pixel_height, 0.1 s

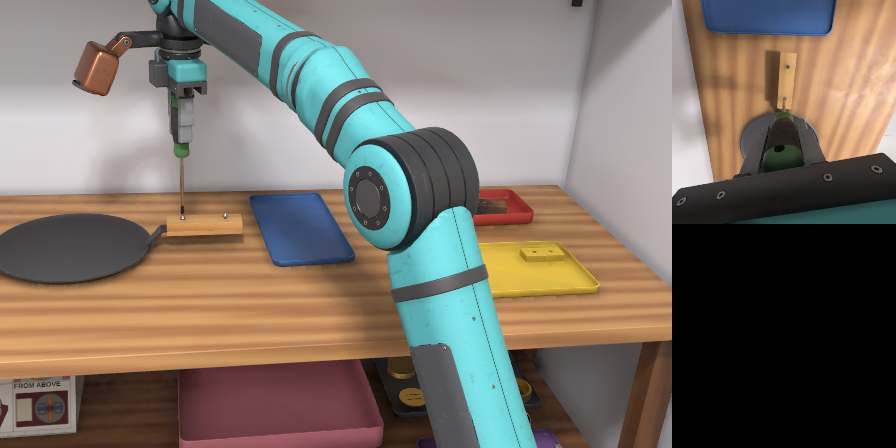R -223 431 1266, -1 100 1, 48 1 -88, 32. Camera 636, 2 42 91, 100 -6 0

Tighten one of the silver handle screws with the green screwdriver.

R180132201500433499490
